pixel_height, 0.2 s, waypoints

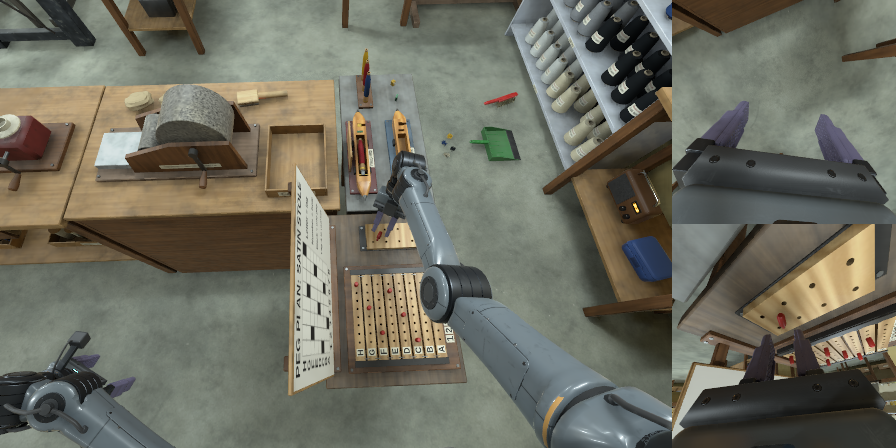R 135 830 320, -24 84 -49, 90 0 -43, 29. L -516 764 -56, 3 99 11, 89 3 -45, 94. Base. Head -12 68. Camera 888, 0 93 37, 100 0 0

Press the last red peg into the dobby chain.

R381229047500503500500 L108372124 B500500500
